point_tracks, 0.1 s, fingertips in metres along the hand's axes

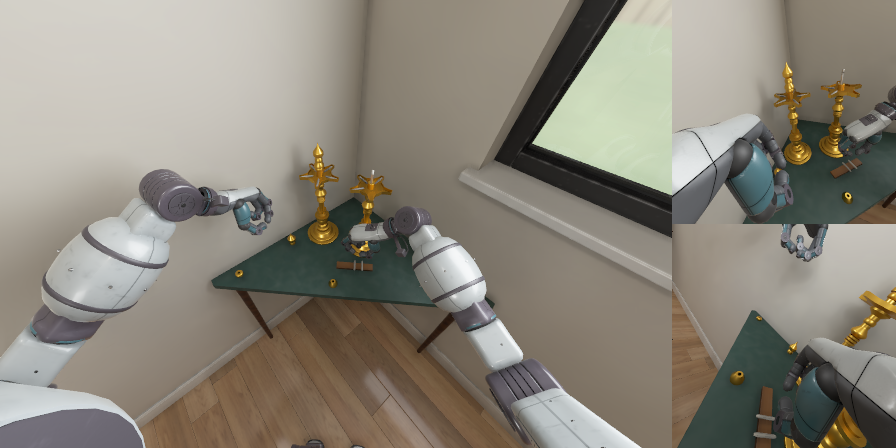R 76 106 851, -14 65 75, -92 -37 15, 3, tips 24 42 133, 26 75 136, 9 55 92. L -198 4 672, 37 67 65, -19 73 -65, 0, tips 24 -46 133, 27 -71 135, 9 -55 93. Base. Head 6 48. Camera 804, 0 -67 -74
0: (363.9, 231.7, 0.761)
1: (359.1, 253.7, 0.849)
2: (353.3, 251.3, 0.852)
3 thumb: (0.024, 0.042, 0.133)
4 index: (0.026, 0.075, 0.136)
5 middle: (0.009, 0.055, 0.092)
10: (238.6, 192.8, 0.595)
11: (263.9, 227.1, 0.666)
12: (266.6, 221.9, 0.679)
13 thumb: (0.024, -0.046, 0.133)
14 index: (0.027, -0.071, 0.135)
15 middle: (0.009, -0.055, 0.093)
base: (0.000, 0.000, 0.000)
head: (0.099, 0.839)

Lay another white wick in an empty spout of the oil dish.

0: (368.2, 237.2, 0.799)
1: (363.1, 257.7, 0.887)
2: (357.1, 256.0, 0.888)
3 thumb: (0.024, 0.041, 0.134)
10: (238.4, 192.7, 0.595)
11: (263.8, 227.0, 0.666)
12: (266.5, 221.8, 0.679)
13 thumb: (0.024, -0.045, 0.133)
14 index: (0.027, -0.070, 0.135)
15 middle: (0.009, -0.055, 0.092)
head: (0.098, 0.839)
